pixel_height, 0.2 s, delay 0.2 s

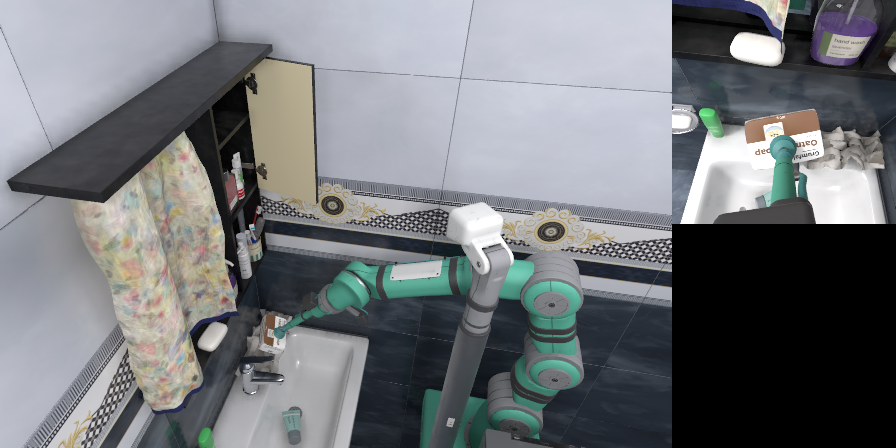R -155 929 760, -65 74 17, 3 -20 98, 0. Camera 1295, 0 60 80, 100 0 0

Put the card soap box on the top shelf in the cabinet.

R280295457503508523500
